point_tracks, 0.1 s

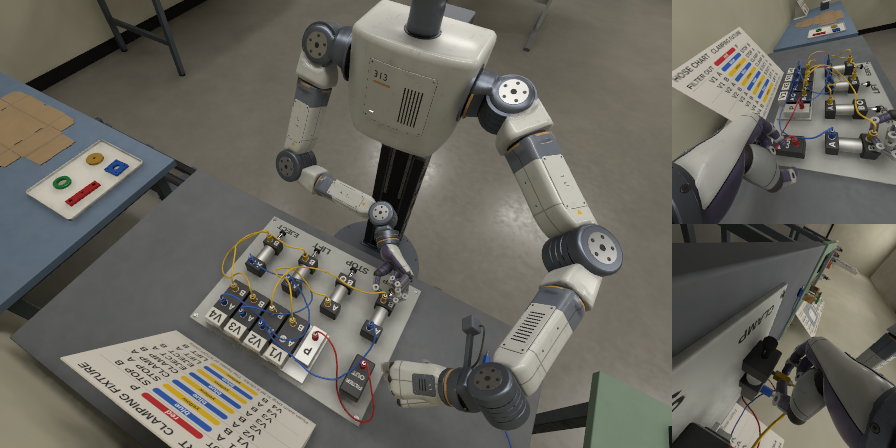R 122 194 883, -49 83 -27, 87 47 -17, 2, tips 19 34 107, 18 57 108, 7 45 63, -10 44 56, -22 42 51. L 132 292 712, -4 25 97, 100 0 4, 21, tips 15 -22 124, 15 -72 126, 6 -44 74, -10 -40 67, -22 -39 60. Base. Camera 897, 3 -57 -82
0: (403.8, 258.9, 0.915)
1: (379.1, 297.1, 0.885)
2: (386.9, 301.5, 0.881)
3: (0.019, 0.034, 0.107)
4: (0.018, 0.057, 0.108)
5: (0.007, 0.045, 0.063)
6: (-0.010, 0.044, 0.056)
7: (-0.022, 0.042, 0.051)
10: (414.7, 375.7, 0.596)
11: (409.5, 365.4, 0.713)
12: (389.7, 365.7, 0.711)
13: (0.015, -0.022, 0.124)
14: (0.015, -0.072, 0.126)
15: (0.006, -0.044, 0.074)
16: (-0.010, -0.040, 0.067)
17: (-0.022, -0.039, 0.060)
base: (0.000, 0.000, 0.000)

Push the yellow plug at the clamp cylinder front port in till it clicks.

0: (403.6, 258.6, 0.914)
1: (378.1, 296.4, 0.884)
2: (387.3, 301.6, 0.880)
3: (0.019, 0.030, 0.108)
4: (0.018, 0.060, 0.108)
7: (-0.022, 0.042, 0.050)
10: (414.6, 375.5, 0.596)
11: (409.3, 365.3, 0.713)
12: (389.7, 365.5, 0.711)
13: (0.015, -0.021, 0.124)
17: (-0.021, -0.039, 0.059)
